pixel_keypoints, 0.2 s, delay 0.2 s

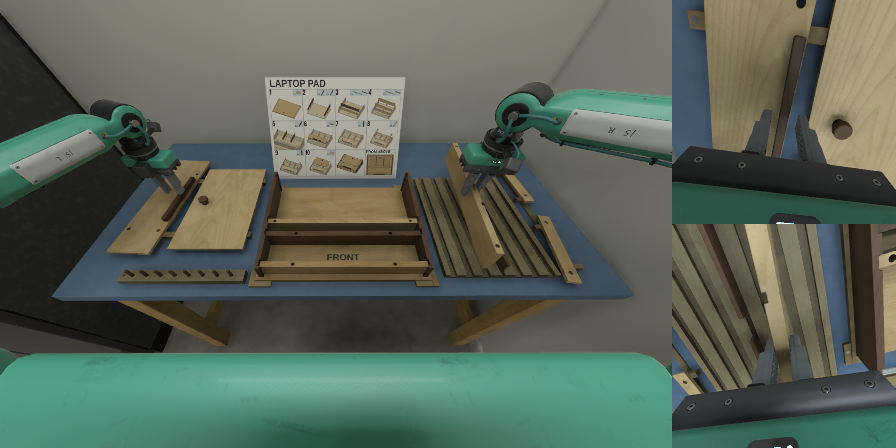R 347 -86 578, 0 62 78, -100 -8 6, 15. L -479 -103 659, 0 62 79, 100 5 -4, 29. Base. Head 0 52. Camera 505, 0 -62 -79

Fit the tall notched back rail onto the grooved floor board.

R626371504610436501601433506 L311394502346447501329446501 B500500500
